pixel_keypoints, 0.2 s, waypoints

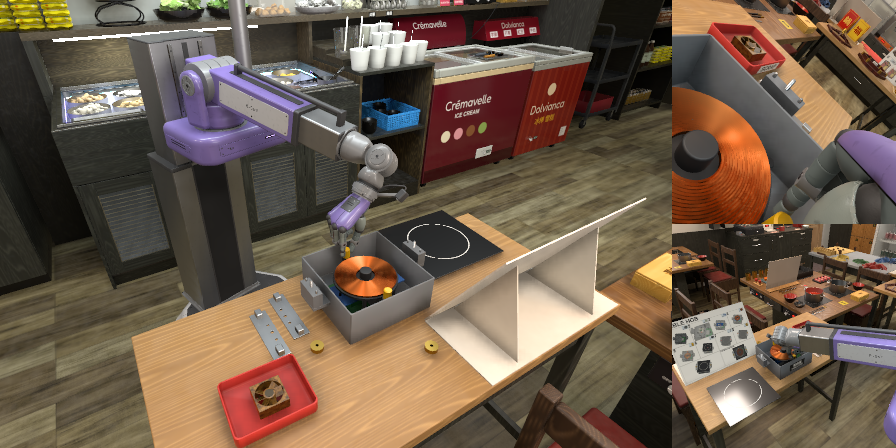R 27 64 984, -3 86 52, -76 32 -57, 0, tips 15 35 122, 16 63 122, 7 33 72, -8 29 65, -17 31 58. Base. Camera 668, 0 -84 -54

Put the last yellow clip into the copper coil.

R512475503t500507497i501493498m500500500r500500499l501500501
